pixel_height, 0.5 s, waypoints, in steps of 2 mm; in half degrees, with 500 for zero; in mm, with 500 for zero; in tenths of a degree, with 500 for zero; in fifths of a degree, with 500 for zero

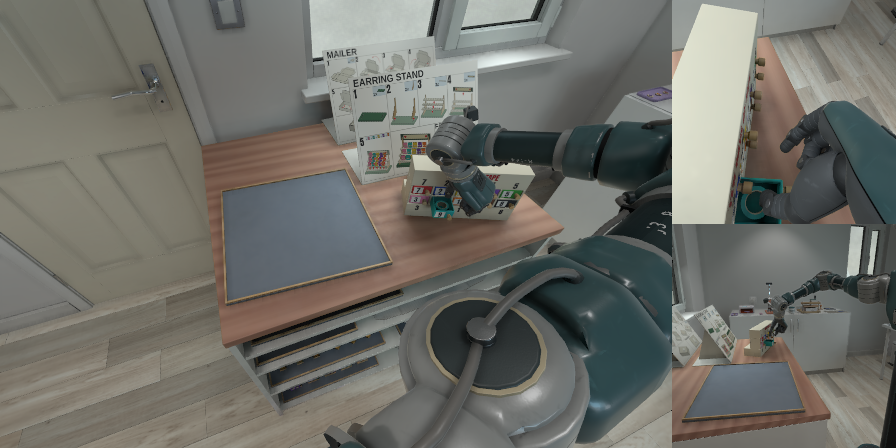R 300 492 523, -4 91 42, 91 21 -37, 27, tips 15 18 125, 15 77 125, 7 43 74, -10 40 66, -21 39 59. Base. Head -50 48. Camera 1422, 0 74 67, 100 0 0

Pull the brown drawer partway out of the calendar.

R485205452522476475481t500514498i500485498m500500499r500500499l500500499
